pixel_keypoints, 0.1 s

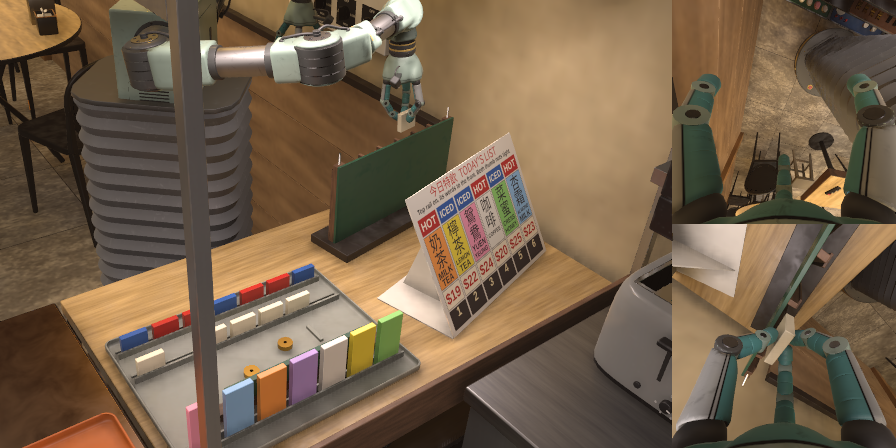R 159 -256 1707, 7 84 53, -71 -33 62, 12, tips 0 -16 147, 10 8 145, -10 8 145. L -98 -456 1968, -5 84 54, -9 53 -84, 142, tips 0 82 147, 71 -41 147, -71 -41 147. Base. Camera 974, 5 -84 -54

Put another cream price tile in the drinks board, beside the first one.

R565266501569340503563337499t500506498i498497498m502497499 L464182500 B500500500
